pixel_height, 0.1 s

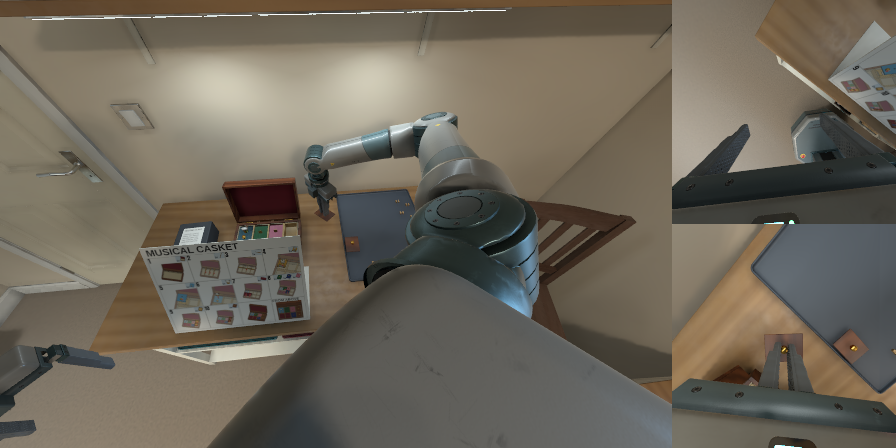R -46 687 599, 6 100 5, 66 0 -76, 12. L -550 580 7, 0 100 0, 64 0 76, 128. Base. Head -50 52. Camera 770, 0 79 61, 100 0 0

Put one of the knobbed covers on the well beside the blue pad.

R309221085500536499488 L068392190500500500500 B500500500
